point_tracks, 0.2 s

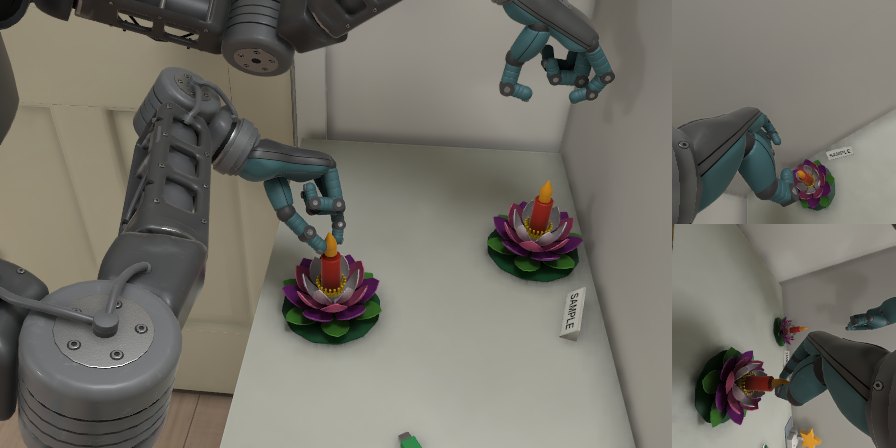R -12 17 811, 40 91 10, 82 -40 40, 1, tips 14 37 124, 16 60 125, 6 45 62, -11 44 56. L 243 -138 792, 0 80 60, -99 -7 8, 25, tips 16 -19 107, 16 -75 107, 6 -43 74, -10 -40 66. Base. Camera 647, 0 -77 -64
0: (283.5, 143.4, 0.799)
1: (317.6, 241.5, 0.807)
2: (332.2, 234.3, 0.815)
3: (0.014, 0.037, 0.124)
4: (0.016, 0.060, 0.125)
5: (0.006, 0.045, 0.062)
6: (-0.011, 0.044, 0.056)
10: (568.9, -1.5, 0.720)
11: (527.4, 101.8, 0.794)
12: (567.3, 103.8, 0.790)
13: (0.016, -0.019, 0.107)
14: (0.016, -0.075, 0.107)
15: (0.006, -0.043, 0.074)
16: (-0.010, -0.040, 0.066)
base: (0.000, 0.000, 0.000)

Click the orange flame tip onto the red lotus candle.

0: (283.7, 149.2, 0.802)
1: (316.2, 247.4, 0.810)
2: (330.5, 240.6, 0.818)
3: (0.021, 0.064, 0.111)
4: (0.021, 0.032, 0.112)
5: (0.006, 0.045, 0.063)
10: (568.3, -1.3, 0.720)
11: (526.7, 102.1, 0.794)
12: (566.7, 104.1, 0.790)
13: (0.016, -0.020, 0.107)
15: (0.006, -0.044, 0.074)
16: (-0.010, -0.040, 0.065)
